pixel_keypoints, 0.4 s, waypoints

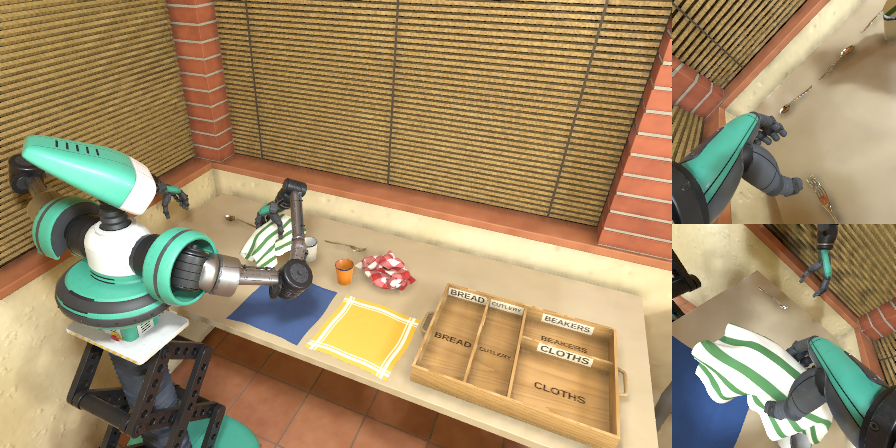R -231 29 1630, 1 84 54, -89 -23 39, 64, tips 17 5 124, 21 85 125, 4 84 125, -13 84 121, -28 82 109. L -621 -51 1805, 2 84 54, -57 45 -68, 69, tips 15 -5 124, 21 -89 125, 4 -89 125, -13 -90 122, -28 -92 108. Base. Camera 1915, -1 -84 -54

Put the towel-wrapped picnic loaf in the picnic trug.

R430457492442505494425499491t500522498i500489499m500494499r500497500l500499500 L334438500333486502349473498t500500500i500500500m500499500r500500500l500500500 B500500500
